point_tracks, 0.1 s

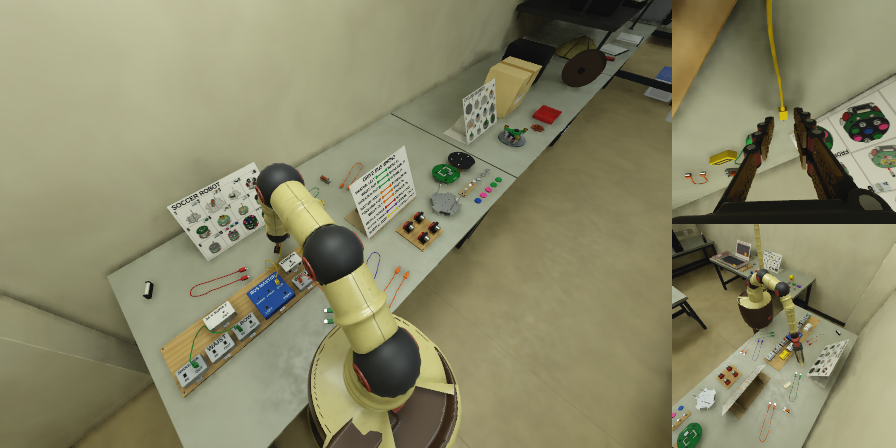R -270 31 1272, -17 -1 99, -98 -7 -17, 31. Base. Camera 1084, 0 -60 -80
0: (278.6, 230.2, 1.154)
1: (285.1, 229.8, 1.276)
2: (274.5, 229.0, 1.268)
base: (0.000, 0.000, 0.000)

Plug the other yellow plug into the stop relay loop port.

0: (278.8, 230.4, 1.156)
1: (285.2, 230.0, 1.279)
2: (274.7, 229.2, 1.270)
